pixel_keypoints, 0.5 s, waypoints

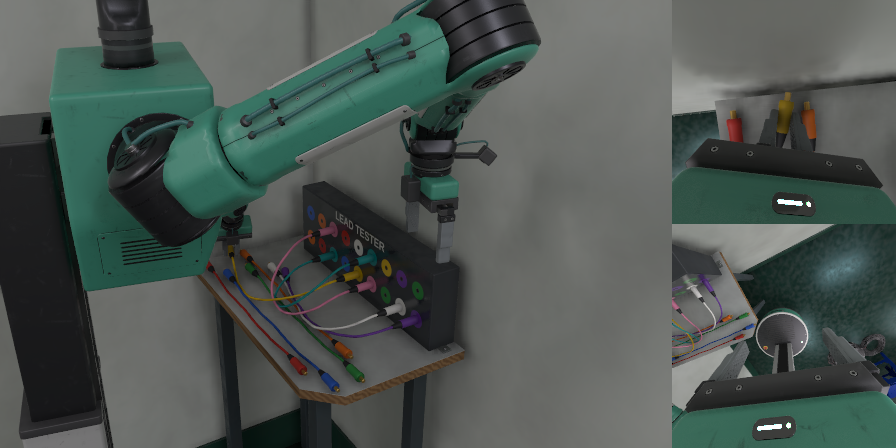R 151 25 1171, 0 91 42, 31 40 -86, 110. L -297 74 1988, -11 65 75, 97 -10 23, 18. Base. Camera 1738, 0 -91 -42

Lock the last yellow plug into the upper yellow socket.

R593420499574498499606547499 L398442404409491406402490412 B500500500
